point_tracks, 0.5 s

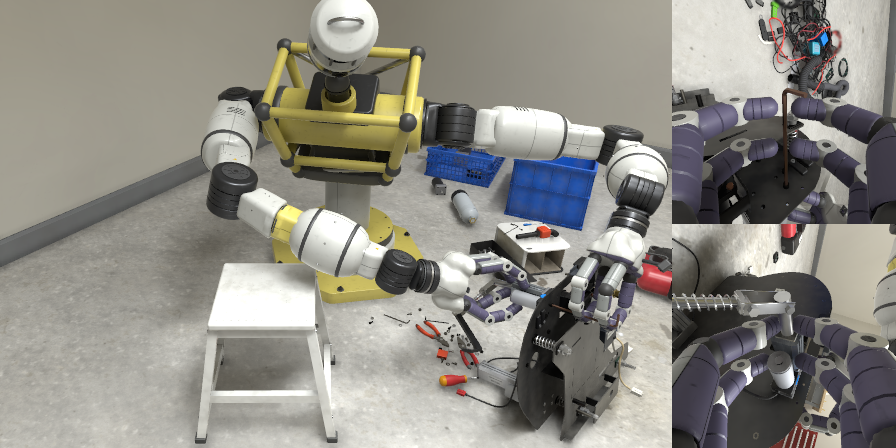R 459 175 1500, 93 17 32, 24 -95 -19, 12, tips 29 -15 234, 29 23 235, -29 28 234, -29 -31 234. L 595 235 1334, -40 91 -13, -59 -37 -72, 15, tips 29 20 211, 29 -20 211, -29 -20 210, -29 20 210. Camera 1221, 2 -87 -49
0: (471.3, 283.3, 1.462)
1: (508.6, 295.4, 1.503)
2: (512.3, 284.1, 1.497)
3: (0.029, -0.015, 0.234)
4: (0.029, 0.023, 0.235)
5: (-0.029, 0.028, 0.234)
6: (-0.029, -0.031, 0.234)
10: (608.2, 276.7, 1.350)
11: (588.7, 322.3, 1.321)
12: (592.8, 325.8, 1.346)
13: (0.029, 0.020, 0.211)
14: (0.029, -0.020, 0.211)
15: (-0.029, -0.020, 0.210)
16: (-0.029, 0.020, 0.210)

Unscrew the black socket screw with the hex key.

0: (471.5, 283.0, 1.460)
1: (509.0, 293.5, 1.502)
2: (511.4, 286.3, 1.498)
3: (0.030, 0.006, 0.225)
4: (0.028, -0.023, 0.208)
5: (-0.028, -0.003, 0.223)
6: (-0.030, 0.007, 0.218)
10: (612.6, 289.6, 1.390)
11: (591.1, 316.5, 1.320)
12: (591.7, 327.1, 1.339)
13: (0.030, 0.021, 0.210)
14: (0.029, -0.020, 0.210)
15: (-0.029, -0.020, 0.211)
